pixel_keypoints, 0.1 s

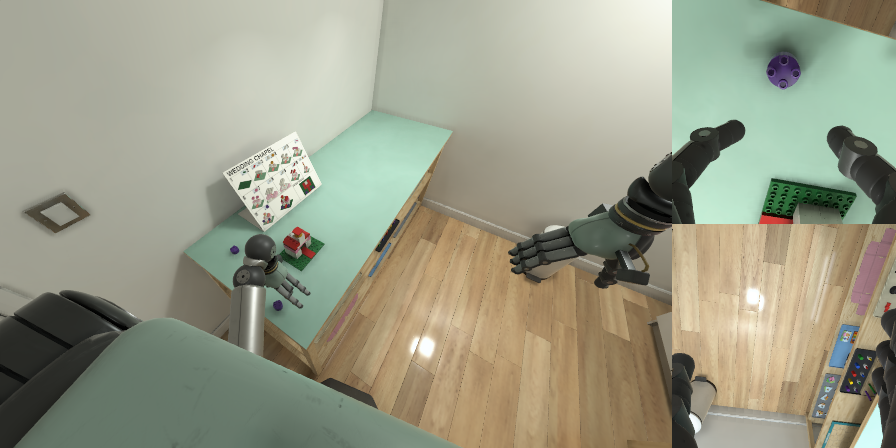R 447 92 449, 0 66 75, -94 -26 22, 126, tips 0 -75 145, 23 74 147, 0 74 147, -23 74 147. L -195 217 754, 0 65 76, -91 -31 26, 59, tips 0 41 145, 23 -100 131, 0 -36 147, -23 -102 130. Base. Head 20 49. Camera 799, 0 -66 -75

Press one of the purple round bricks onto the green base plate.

R776511500i500500500m500500500r500500500 L433583505432602502449613507t500499500i500498498m500499500r500499500 B500500500
